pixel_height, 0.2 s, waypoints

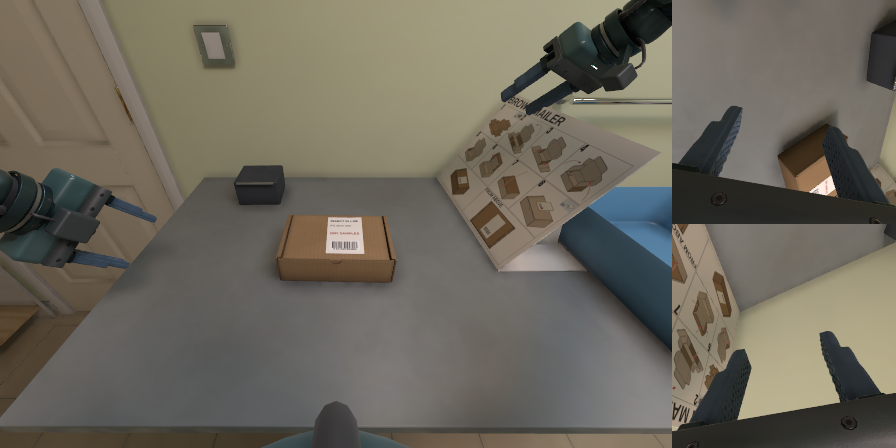R 355 119 541, -39 74 55, -92 -38 -14, 60. L -324 273 314, 25 82 52, 39 -57 72, 70. Base. Head 0 38. Camera 421, 0 61 79, 100 0 0

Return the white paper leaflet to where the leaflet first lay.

R542085325504519512500 L131238149
